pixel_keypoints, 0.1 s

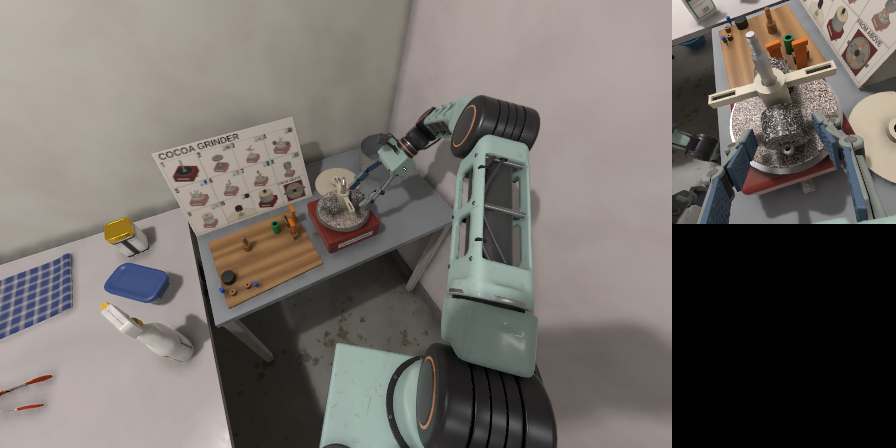R 77 -99 847, -66 62 43, -35 -76 55, 71. Base. Camera 769, 0 -59 -81

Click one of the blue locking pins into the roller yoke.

R551399459529458462517428463
